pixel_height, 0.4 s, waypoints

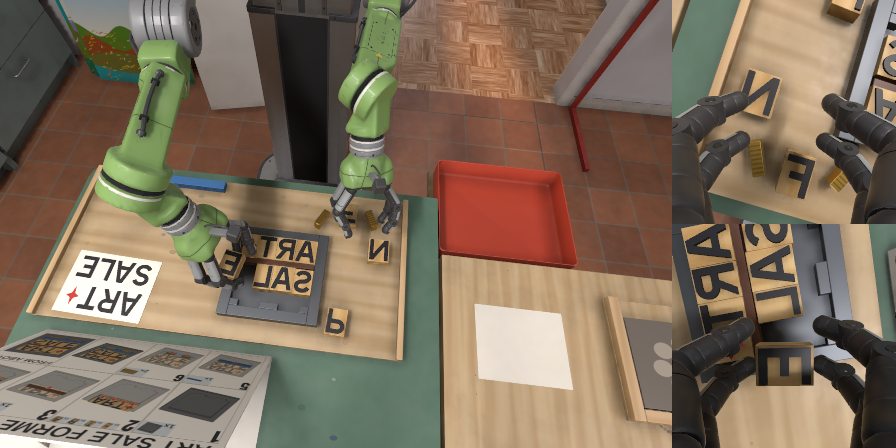R -163 669 271, 36 93 -9, -27 1 -96, 45, tips 18 -30 146, 18 31 147, -18 32 147, -18 -31 147. L 75 666 355, 5 88 -48, -99 -4 -16, 57, tips 18 37 147, 18 -36 147, -18 -37 147, -18 36 147. Base. Camera 751, 2 88 47, 100 -3 0

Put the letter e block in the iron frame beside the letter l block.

R250268075500483499501t500500500i500500500m500495499r500505499 L377211076501479497500t500500500i500500500m500499500r500500500 B500500500
